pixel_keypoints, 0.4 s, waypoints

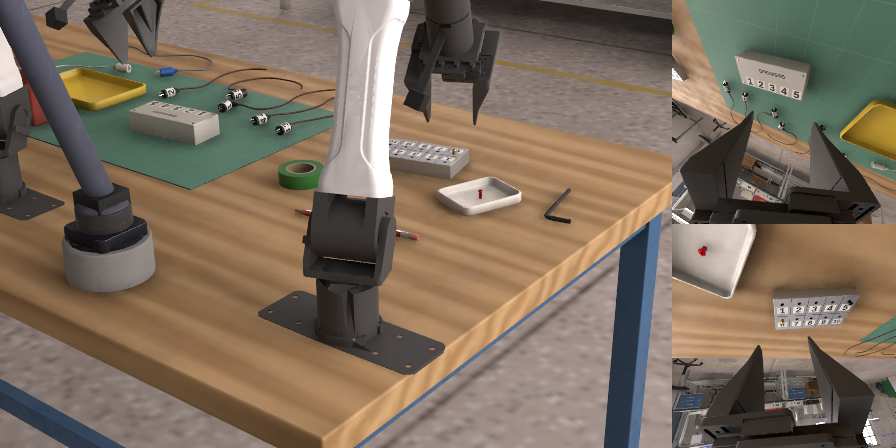R 152 -144 1482, 16 61 77, -96 -8 27, 60. L -300 -256 1674, 49 76 42, -68 3 74, 75. Camera 1398, -3 -91 -42

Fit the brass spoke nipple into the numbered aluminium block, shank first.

R600190476639304474579298475 L253145500
